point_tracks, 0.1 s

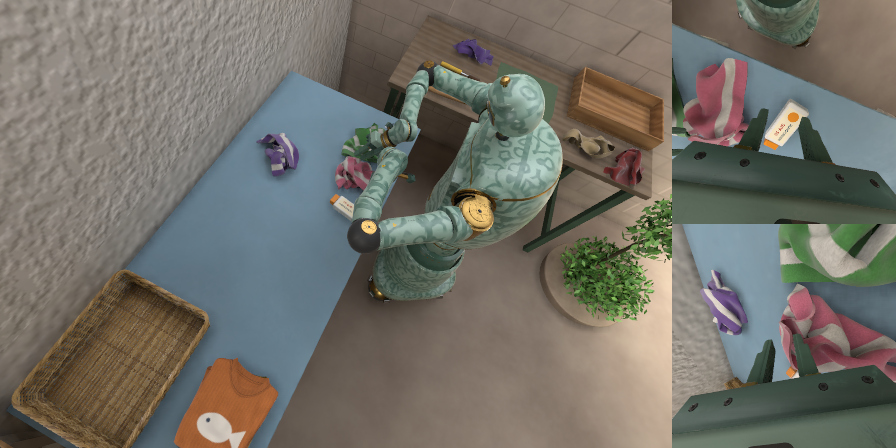R 97 -274 1301, -72 29 62, 69 31 65, 27. L 148 -104 1185, -12 42 90, -29 85 -44, 44. Base. Camera 1148, 12 -42 -90
0: (383.9, 140.9, 1.226)
1: (355.5, 151.7, 1.286)
2: (363.0, 157.0, 1.316)
10: (384.0, 176.3, 1.077)
11: (373.5, 201.6, 1.171)
12: (377.7, 187.4, 1.199)
base: (0.000, 0.000, 0.000)

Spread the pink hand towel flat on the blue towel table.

0: (383.3, 141.3, 1.228)
1: (355.0, 152.1, 1.287)
2: (362.5, 157.4, 1.318)
